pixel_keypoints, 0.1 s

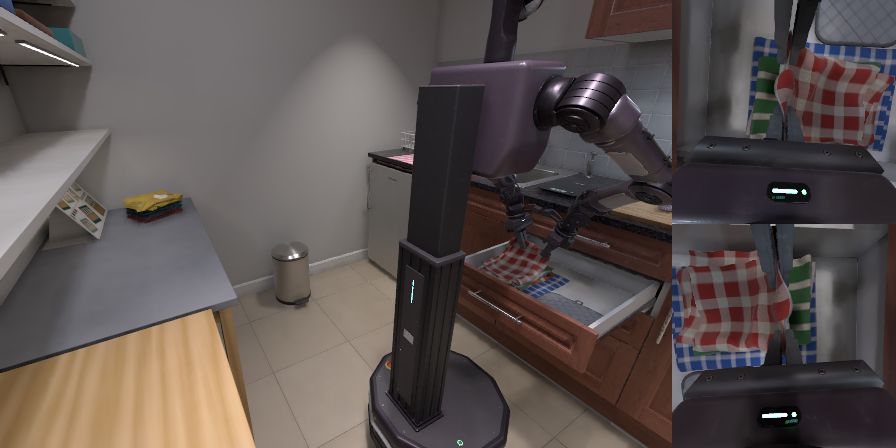R 820 115 1266, -9 69 72, 84 -33 43, 5. L 776 88 1331, 30 95 9, -85 30 -43, 5. Base. Camera 1356, -2 -92 -39

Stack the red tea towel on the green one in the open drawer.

R724516506705546508708544504 L679492505685534508687532504 B500500500
